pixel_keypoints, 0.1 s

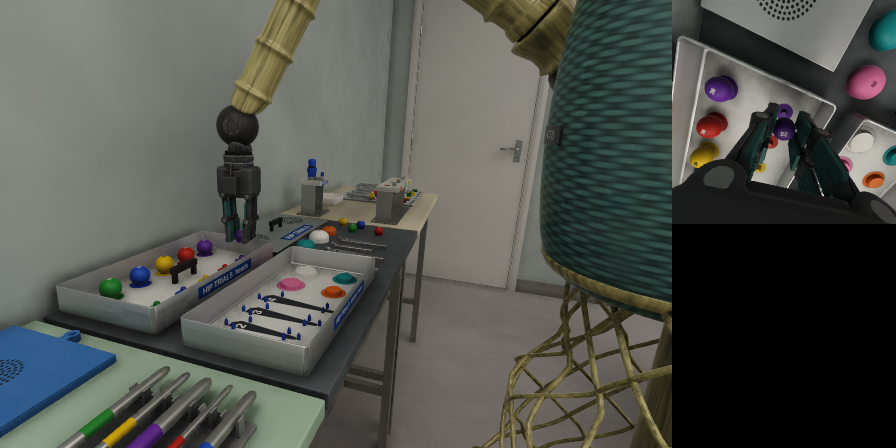R -213 19 864, -3 97 25, 98 8 -20, 25. Base. Camera 320, 4 -97 -25

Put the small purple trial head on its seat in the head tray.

R403441507396520506413521507 B500500500
